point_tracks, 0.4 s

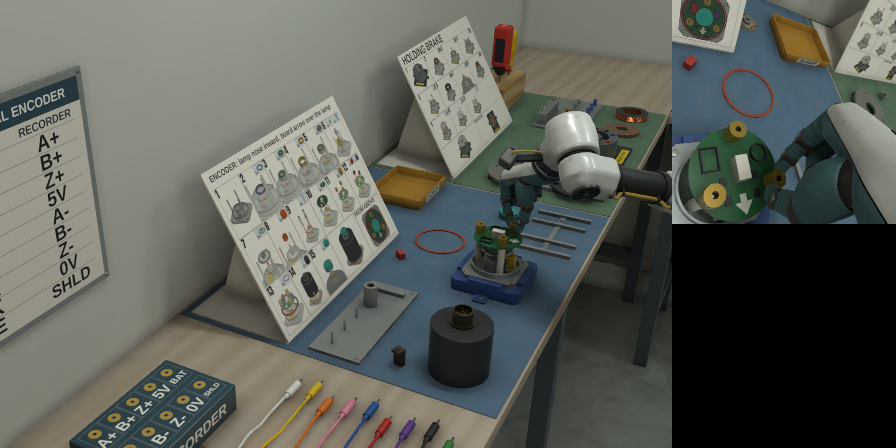R 315 -3 1495, 0 89 47, -37 -43 82, 4, tips 15 33 124, 16 60 126, 7 45 63, -10 42 56, -22 41 51. Base. Camera 797, 0 -89 -46
0: (520.9, 158.5, 1.440)
1: (517.3, 224.2, 1.486)
2: (510.0, 218.3, 1.505)
3: (0.015, 0.033, 0.124)
4: (0.016, 0.060, 0.126)
5: (0.007, 0.045, 0.063)
6: (-0.010, 0.042, 0.056)
7: (-0.022, 0.041, 0.051)
base: (0.000, 0.000, 0.000)

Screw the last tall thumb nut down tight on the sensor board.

0: (521.1, 155.8, 1.438)
1: (521.4, 221.6, 1.484)
2: (506.7, 215.8, 1.503)
3: (0.015, 0.029, 0.124)
4: (0.015, 0.064, 0.126)
7: (-0.021, 0.041, 0.051)
